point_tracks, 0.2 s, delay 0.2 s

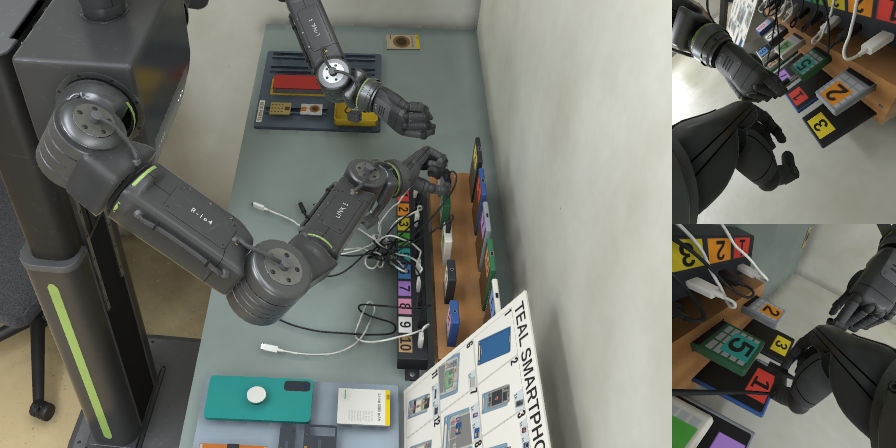R 207 -75 1427, 94 27 20, 5 -71 71, 0, tips 15 29 90, 15 47 91, 6 37 55, -8 35 48, -18 35 44. L 184 -191 1487, 98 2 19, -13 -70 70, 6, tips 14 -26 90, 15 -53 92, 5 -37 62, -9 -34 55, -18 -32 50. Base. Camera 1109, 0 -71 -71
0: (388.7, 161.8, 1.403)
1: (451.6, 184.9, 1.420)
2: (451.1, 177.3, 1.434)
3: (0.015, 0.029, 0.090)
4: (0.015, 0.047, 0.091)
5: (0.006, 0.037, 0.055)
6: (-0.008, 0.035, 0.048)
7: (-0.018, 0.035, 0.044)
10: (371.2, 117.6, 1.464)
11: (432.7, 116.0, 1.496)
12: (435.6, 124.5, 1.478)
13: (0.014, -0.026, 0.090)
14: (0.015, -0.053, 0.092)
15: (0.005, -0.037, 0.062)
16: (-0.009, -0.034, 0.055)
17: (-0.018, -0.032, 0.050)
base: (0.000, 0.000, 0.000)

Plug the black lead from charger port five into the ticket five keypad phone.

0: (388.5, 164.1, 1.407)
1: (451.3, 187.0, 1.423)
2: (450.8, 179.2, 1.438)
3: (0.016, 0.033, 0.089)
4: (0.016, 0.044, 0.090)
7: (-0.017, 0.035, 0.043)
10: (371.2, 117.6, 1.465)
11: (432.7, 116.0, 1.497)
12: (435.7, 124.6, 1.478)
14: (0.015, -0.053, 0.091)
17: (-0.018, -0.033, 0.049)
